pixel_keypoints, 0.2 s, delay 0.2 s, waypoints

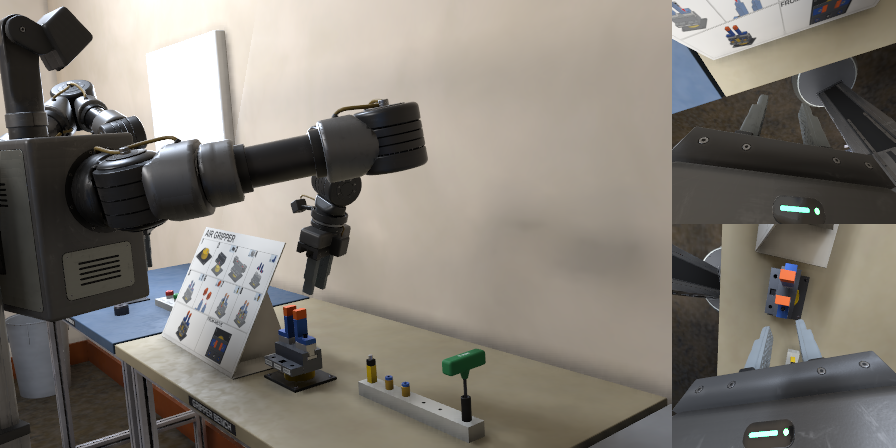R -41 117 1350, -20 93 31, 52 -16 84, 33. L -426 90 1559, 7 99 14, 9 13 -99, 44. Base. Camera 500, -7 -99 -14

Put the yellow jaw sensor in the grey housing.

R520531487521631467513620474 L304479500307562500312555500 B500500500
